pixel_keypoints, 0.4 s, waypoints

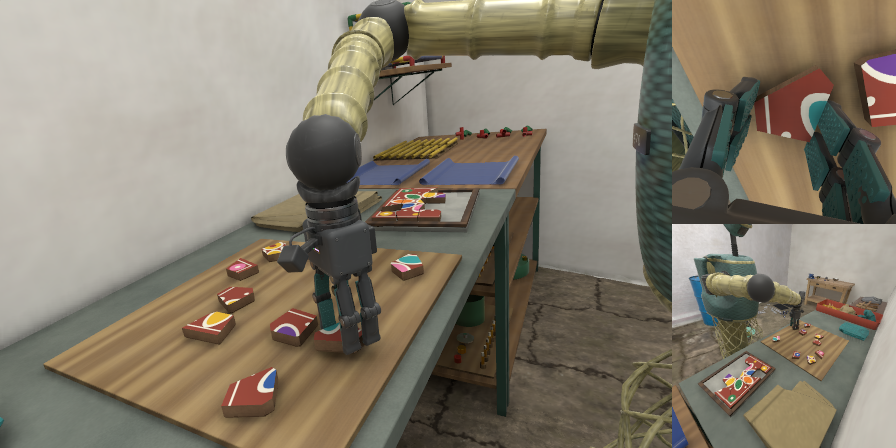R 16 134 553, 13 94 31, -47 -22 85, 52. Base. Camera 344, -13 -94 -31

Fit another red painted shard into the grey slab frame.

R508471530531607539508584519 B500500500
